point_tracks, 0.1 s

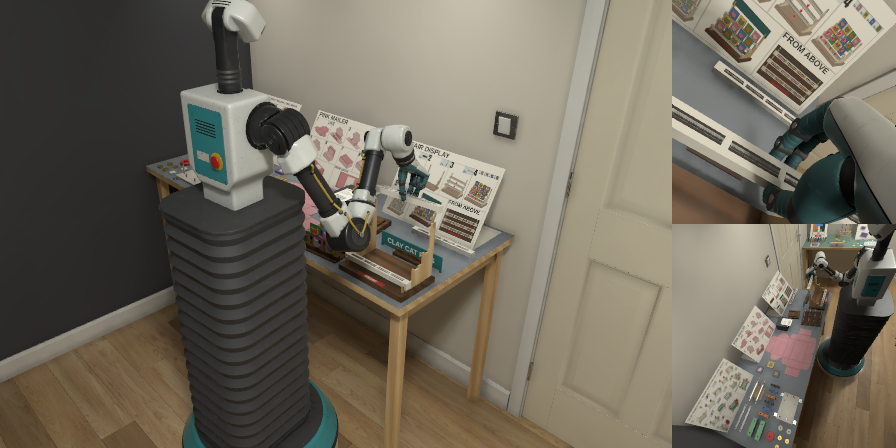R 223 -88 1752, -9 93 36, 72 -19 67, 17, tips 15 30 124, 24 62 126, 6 63 125, -10 42 56, -22 42 51. Base. Camera 1798, 0 -88 -47
0: (411.8, 157.5, 1.709)
1: (402.7, 195.8, 1.740)
2: (410.2, 193.9, 1.765)
3: (0.015, 0.030, 0.124)
4: (0.024, 0.062, 0.126)
5: (0.006, 0.063, 0.125)
6: (-0.010, 0.042, 0.056)
7: (-0.022, 0.042, 0.051)
base: (0.000, 0.000, 0.000)

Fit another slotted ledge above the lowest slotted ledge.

0: (401.6, 165.5, 1.683)
1: (394.0, 203.8, 1.718)
2: (398.7, 202.7, 1.733)
3: (0.016, 0.047, 0.119)
4: (0.022, 0.053, 0.124)
5: (0.006, 0.056, 0.122)
6: (-0.011, 0.042, 0.056)
7: (-0.021, 0.042, 0.052)
